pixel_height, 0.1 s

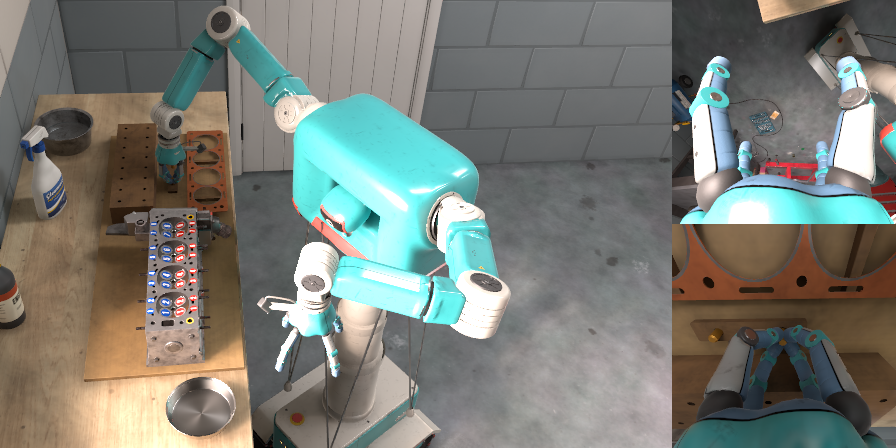R -368 1397 1668, 0 100 -1, -60 -1 -80, 5, tips 0 -10 122, 8 0 123, 0 8 123, -10 0 123. L 37 1130 879, 0 100 0, -66 0 75, 126, tips 0 73 123, 73 0 123, 0 -73 123, -73 0 123. Base. Camera 1441, 5 68 73, 100 -8 0

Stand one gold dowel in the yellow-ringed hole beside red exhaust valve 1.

R170168081500500500495t500512493i480500487m500481487r520500488 L310345311 B500500500
